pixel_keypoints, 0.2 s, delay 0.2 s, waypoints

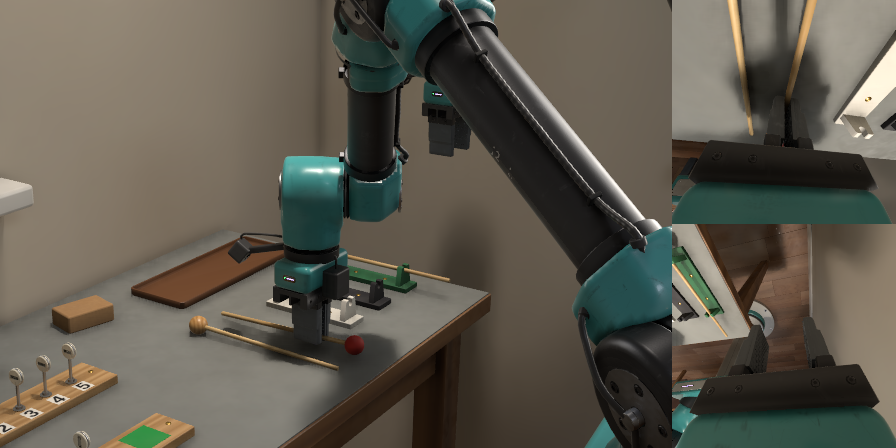R 177 -125 1744, -1 95 31, 54 -26 80, 44. L -32 137 1441, -1 95 32, 55 -26 79, 5. Camera 622, 1 -95 -33

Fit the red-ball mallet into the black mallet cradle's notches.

R615265500 L479477500483605499474612501
